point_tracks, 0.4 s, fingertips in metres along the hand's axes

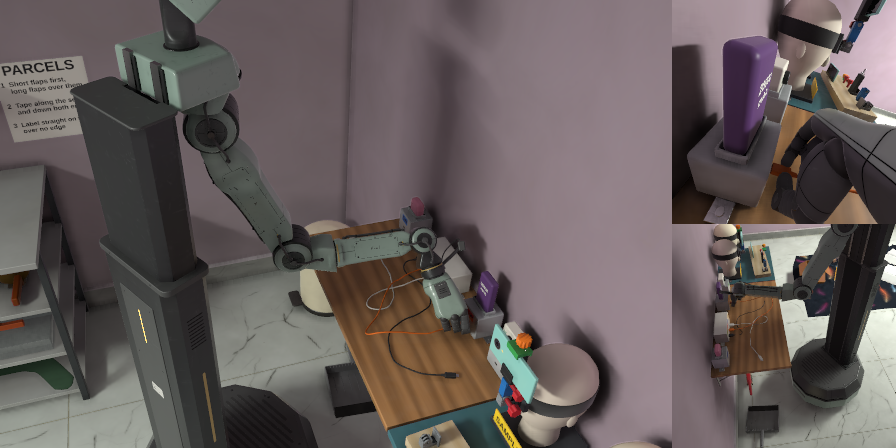R 335 277 1677, 31 74 60, 18 57 -80, 2, tips 20 40 128, 24 68 131, 8 54 76, -13 52 67. Base. Camera 1244, 2 -80 -60
0: (450.9, 295.9, 1.606)
1: (458.3, 323.0, 1.686)
2: (461.1, 328.7, 1.669)
3 thumb: (0.020, 0.040, 0.128)
4 index: (0.024, 0.068, 0.131)
5 middle: (0.008, 0.054, 0.076)
6 ring: (-0.013, 0.052, 0.067)
base: (0.000, 0.000, 0.000)

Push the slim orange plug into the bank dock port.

0: (453.7, 295.2, 1.608)
1: (461.0, 322.5, 1.688)
2: (463.6, 327.8, 1.671)
3 thumb: (0.026, 0.058, 0.120)
4 index: (0.029, 0.049, 0.119)
6 ring: (-0.013, 0.051, 0.068)
